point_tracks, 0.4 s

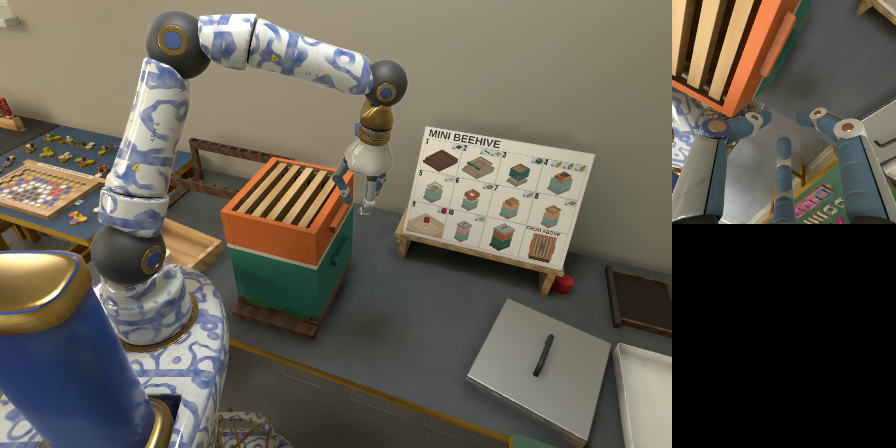R 48 -45 874, -13 74 66, 93 32 -18, 32, tips 0 -24 147, 20 12 146, -21 12 147. Base. Camera 884, 0 -78 -62
0: (369.4, 150.6, 0.795)
1: (346.8, 196.9, 0.878)
2: (370.9, 204.8, 0.869)
3: (0.000, -0.024, 0.147)
4: (0.020, 0.012, 0.146)
5: (-0.021, 0.012, 0.147)
base: (0.000, 0.000, 0.000)

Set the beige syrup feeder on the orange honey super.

0: (355.6, 146.4, 0.811)
1: (332.0, 191.4, 0.896)
2: (360.9, 200.8, 0.884)
3: (0.000, -0.030, 0.147)
4: (0.026, 0.015, 0.146)
5: (-0.027, 0.015, 0.147)
